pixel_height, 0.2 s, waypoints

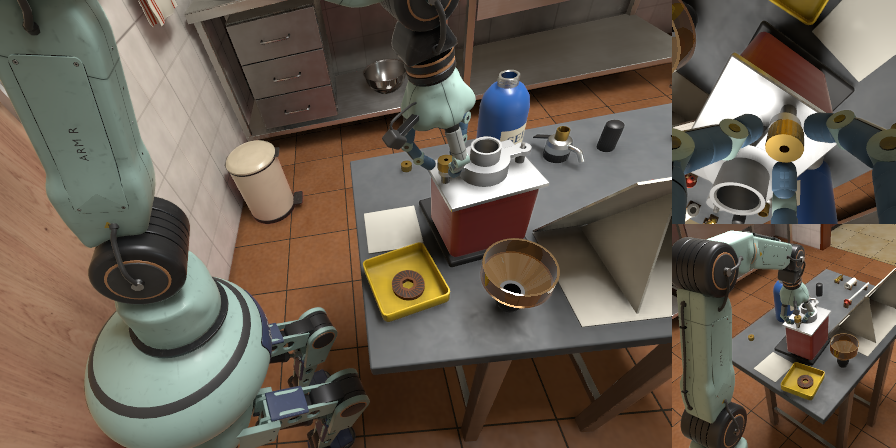R 98 378 443, 15 99 3, -26 1 96, 32, tips 0 -24 146, 21 12 147, -21 12 147. Base. Camera 583, -15 73 66, 98 20 0

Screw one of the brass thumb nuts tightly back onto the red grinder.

R445159205497479499499t500501501i500500500m500500500
